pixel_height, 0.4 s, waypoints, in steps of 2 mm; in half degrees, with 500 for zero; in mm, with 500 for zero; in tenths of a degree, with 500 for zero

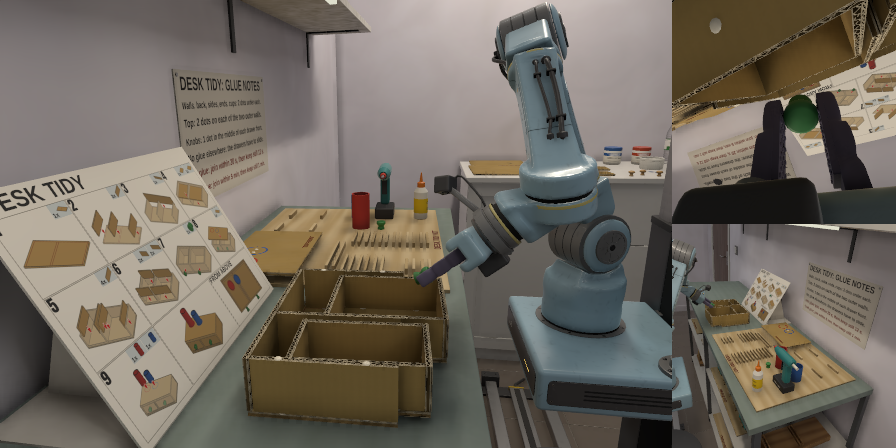R 124 240 609, -74 64 20, -40 -18 -90, 22. Base. Camera 1205, -1 26 96, 100 3 0

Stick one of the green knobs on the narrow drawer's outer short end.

R455309476523481530494 B500500500
